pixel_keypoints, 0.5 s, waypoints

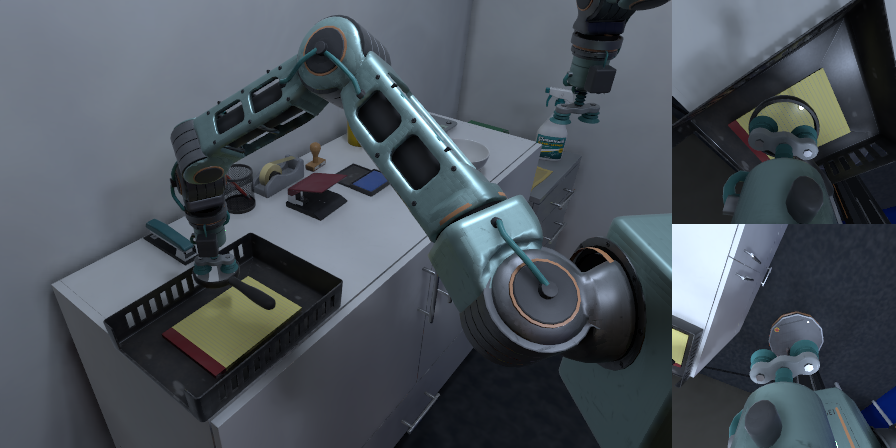R 386 -168 840, 0 83 56, 100 -5 8, 40. L -218 81 944, 0 83 56, 100 -5 7, 0. Camera 695, 0 -83 -56

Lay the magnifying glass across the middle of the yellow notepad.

R756231501 L368532528383607526371608526
